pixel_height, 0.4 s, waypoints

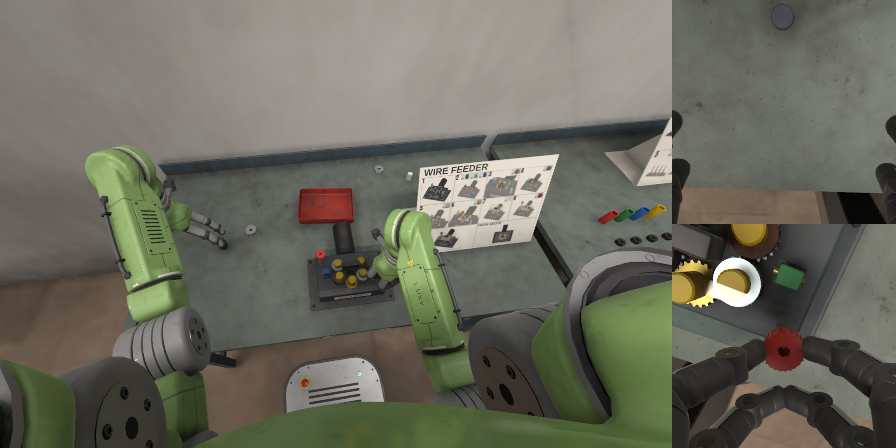R 137 687 253, 0 100 -1, 87 1 50, 19, tips 17 -17 145, 18 18 146, -18 4 145, -18 -5 145. L -368 592 319, 0 100 0, 99 0 14, 126, tips 18 74 147, 18 -74 147, -18 -74 147, -18 74 147. Base. Head -8 58. Camera 816, 0 85 53, 100 0 0

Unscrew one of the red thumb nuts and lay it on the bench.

R386277132501499500485t501527485i500461475m500464472r500535473 L190240222500500500500 B500500500 E499499
